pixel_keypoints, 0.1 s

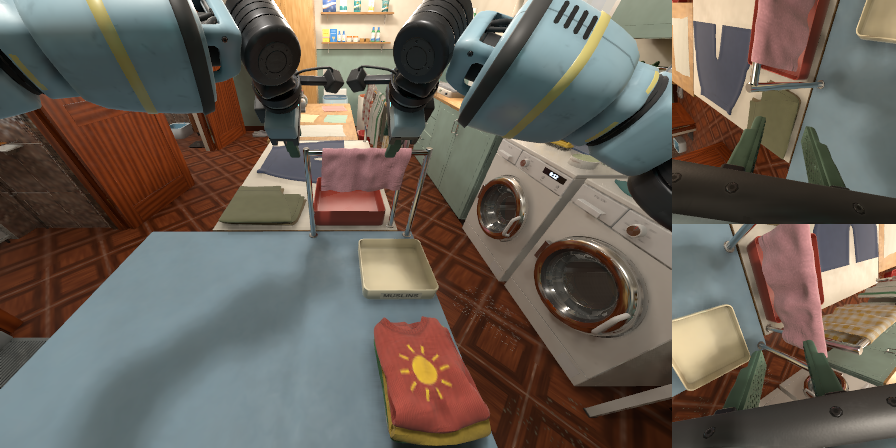R 114 -173 471, 0 23 97, 0 -97 23, 42. L -85 -172 468, 0 22 98, -1 98 -22, 40. Base. Head 0 39. Camera 1349, 0 -78 -63

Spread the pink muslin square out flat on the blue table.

R570309500 L444310499 B503491500 E500500
